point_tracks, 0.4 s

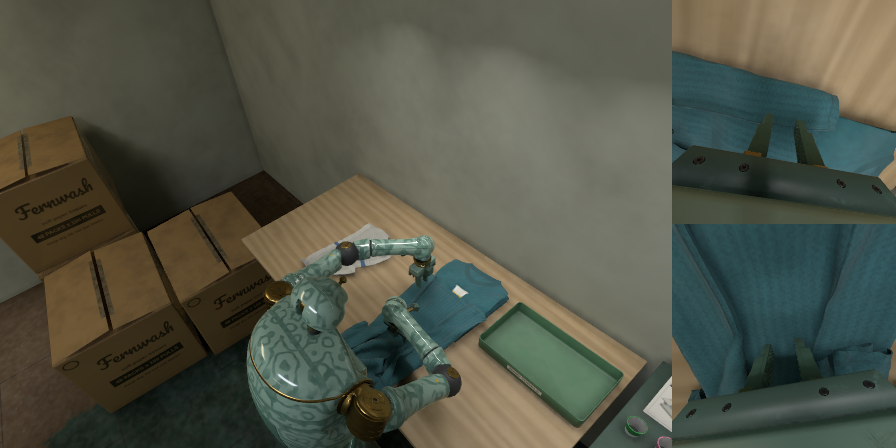R 254 436 1581, 23 65 72, 68 43 -60, 30. L 355 237 1682, 13 73 67, 75 -52 42, 30. Base. Camera 1428, -14 -73 -67
0: (396.5, 320.4, 1.494)
1: (395.4, 331.4, 1.596)
2: (405.4, 339.0, 1.566)
10: (421.2, 260.9, 1.601)
11: (424.9, 276.9, 1.692)
12: (416.9, 283.8, 1.671)
base: (0.000, 0.000, 0.000)

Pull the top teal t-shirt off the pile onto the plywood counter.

0: (396.6, 320.5, 1.495)
1: (395.5, 331.4, 1.597)
2: (405.5, 339.0, 1.567)
10: (422.4, 263.6, 1.610)
11: (425.9, 279.2, 1.701)
12: (418.0, 286.2, 1.680)
